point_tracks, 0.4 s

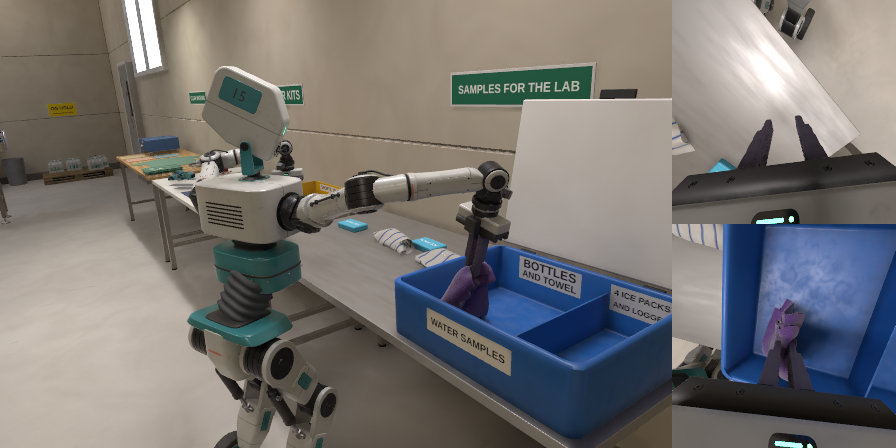R 350 118 1253, -5 88 47, 53 42 -73, 12. L -195 -69 2086, 7 96 28, -100 5 7, 42. Base. Camera 687, -7 -96 -28
0: (479.9, 227.8, 1.196)
1: (466.4, 265.6, 1.264)
2: (475.7, 271.8, 1.241)
10: (286.9, 179.4, 2.052)
11: (282.4, 207.2, 2.088)
12: (296.8, 206.5, 2.083)
base: (0.000, 0.000, 0.000)

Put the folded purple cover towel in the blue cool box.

0: (490.7, 244.1, 1.178)
1: (479.5, 283.4, 1.241)
2: (487.5, 288.3, 1.221)
10: (287.0, 179.4, 2.052)
11: (282.4, 207.2, 2.088)
12: (296.8, 206.5, 2.083)
